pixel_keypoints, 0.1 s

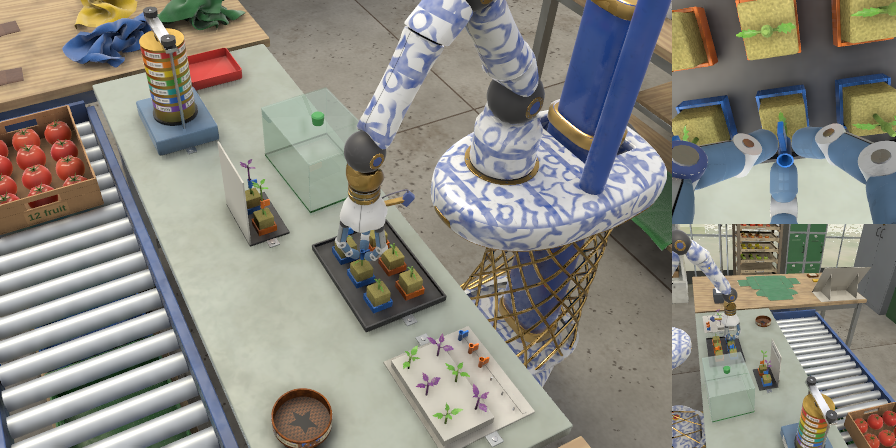R 54 54 1401, 1 72 70, -21 68 -70, 12, tips 0 -13 145, 13 7 146, -13 7 146. Base. Camera 1105, 0 -72 -70

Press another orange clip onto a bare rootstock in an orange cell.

R533460477533517480529538477t500498502i501501501m499501501 B500500500
